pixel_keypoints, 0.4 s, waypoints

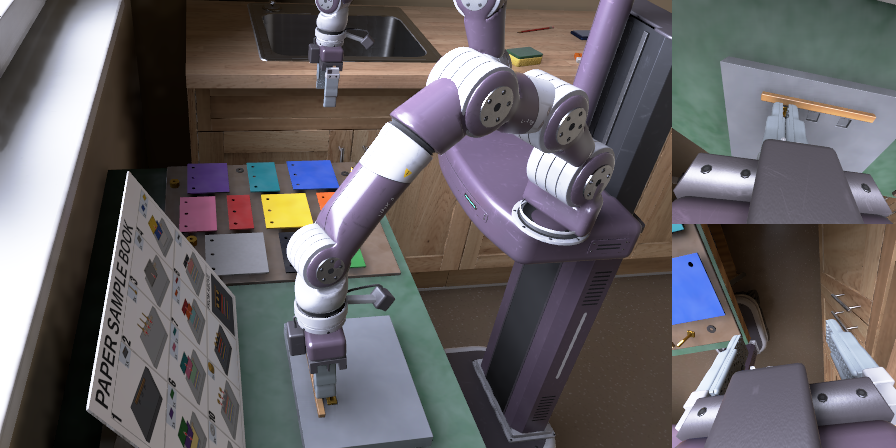R -24 -316 1483, -8 81 58, -19 -59 79, 94. L -16 229 877, 2 85 53, -18 -52 84, 5. Base. Camera 1555, 8 -81 -59

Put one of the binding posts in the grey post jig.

R493230500493318500485288500 L498653490489734496492750502 B500500500
